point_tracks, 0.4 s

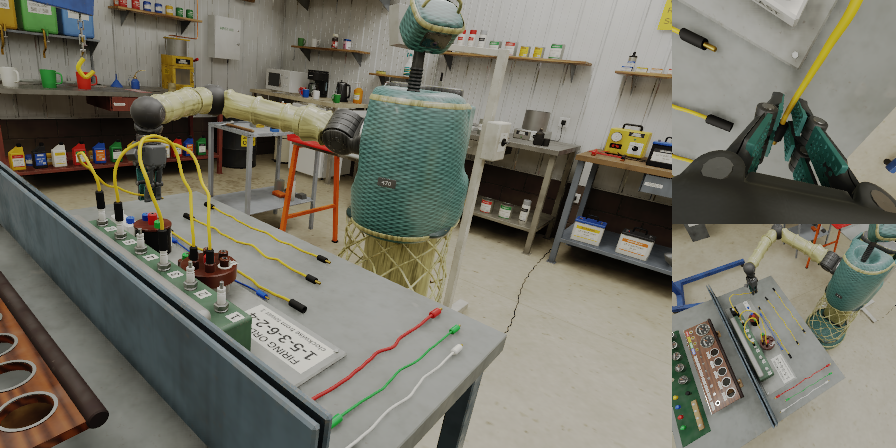R -538 -86 1236, -11 94 31, -86 -25 44, 13. Base. Camera 467, 11 -93 -34
0: (147.9, 151.9, 1.199)
1: (152.7, 194.4, 1.229)
2: (145.0, 191.9, 1.244)
base: (0.000, 0.000, 0.000)

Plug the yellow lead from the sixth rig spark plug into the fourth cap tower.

0: (169.2, 140.8, 1.172)
1: (164.0, 184.3, 1.184)
2: (159.2, 182.7, 1.193)
